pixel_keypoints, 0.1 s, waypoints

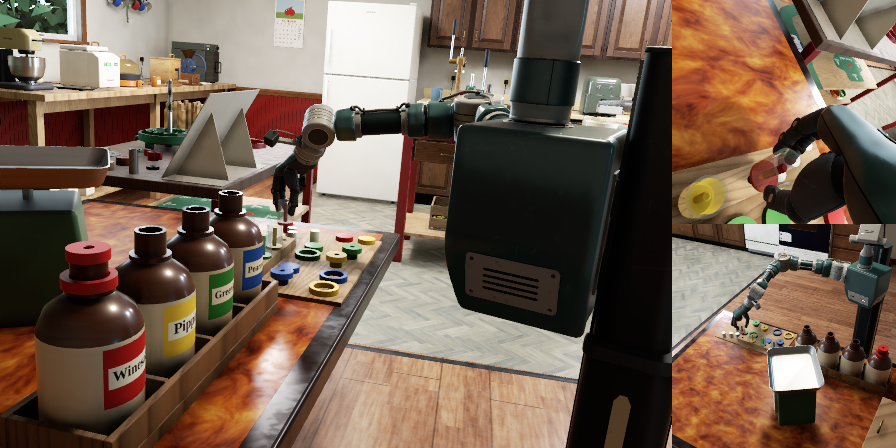R -112 -37 1407, -6 97 25, -52 -24 82, 30, tips 15 24 124, 24 70 126, 6 69 125, -10 42 57, -22 42 51. Base. Camera 1202, 7 -96 -25

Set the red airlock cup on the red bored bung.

R448350460451435466442430456t501508498i499494499m500497499r499501499l500500499 B500501500
